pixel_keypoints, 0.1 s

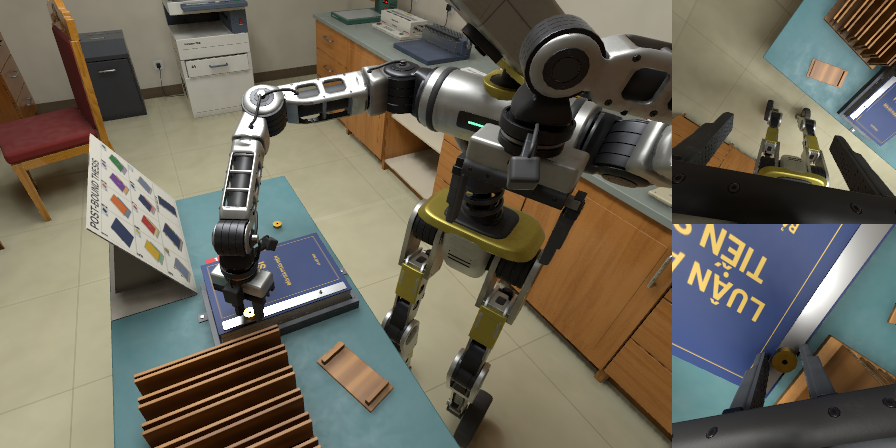R -180 184 833, 0 77 64, 94 22 -26, 35. L 201 9 495, -1 77 64, -77 -41 48, 110. Base. Camera 755, 1 -77 -64

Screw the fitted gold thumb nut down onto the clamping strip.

R405572499409628494418632505 L690380500 B500500500
